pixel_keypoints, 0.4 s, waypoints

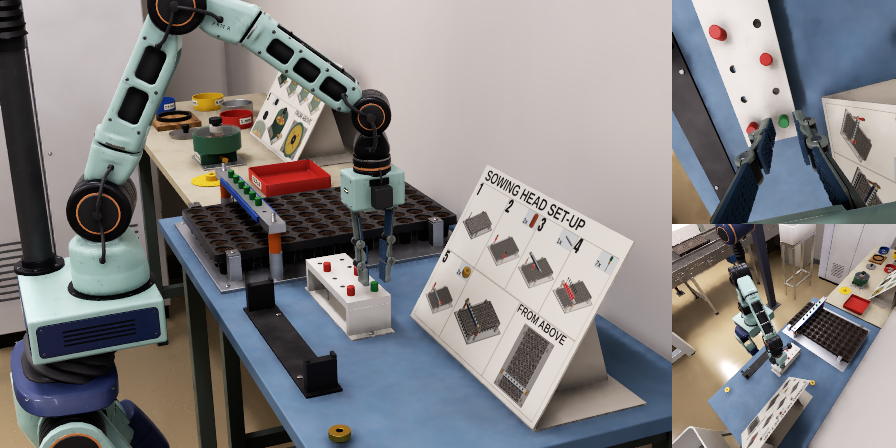R 66 81 1765, 3 94 34, 93 -15 33, 27. Base. Camera 1656, -4 -94 -34

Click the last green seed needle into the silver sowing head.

R536480502524580502549574502 B500500500
